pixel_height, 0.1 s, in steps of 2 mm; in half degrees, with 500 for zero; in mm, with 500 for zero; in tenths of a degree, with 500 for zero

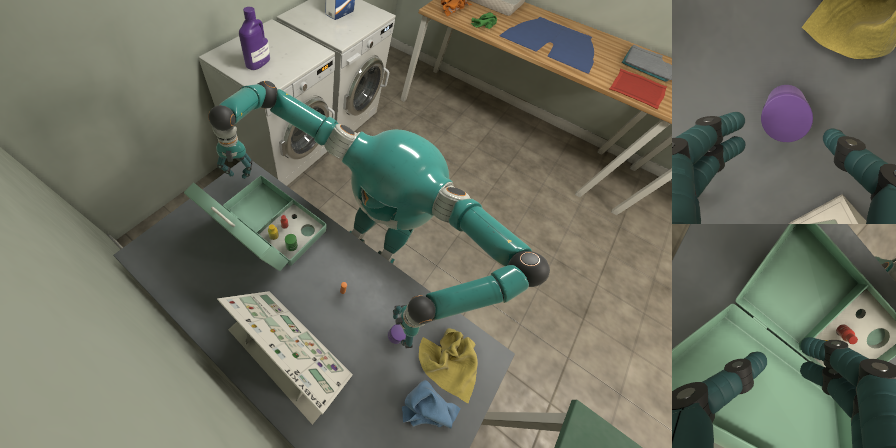R -308 883 727, -2 100 -4, 100 2 7, 28, tips 0 -23 145, 12 22 147, -12 21 147. L 269 1064 233, 0 100 0, 9 0 -100, 66, tips 0 42 145, 12 -41 147, -12 -41 147. Base. Camera 1967, 4 86 51, 100 -5 0

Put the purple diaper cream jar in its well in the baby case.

R239171539505496497501t500500500i500500500m500500500 L400328452500500500501t500500500i500500500m500500500 B500500500
